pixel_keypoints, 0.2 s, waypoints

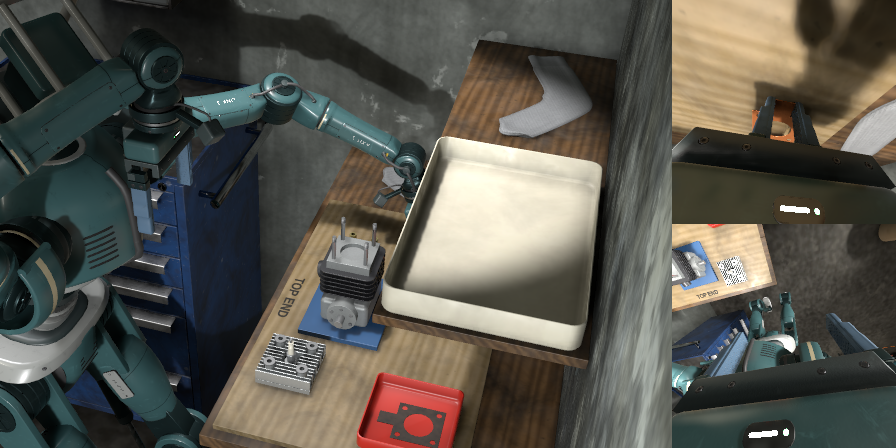R -230 -34 1229, -3 80 60, -29 56 -77, 110. L 211 40 1987, 28 82 49, 28 -56 78, 25. Base. Camera 1240, 3 -80 -60

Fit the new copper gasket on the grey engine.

R323347500 L582449496597511495593526497 B500500500
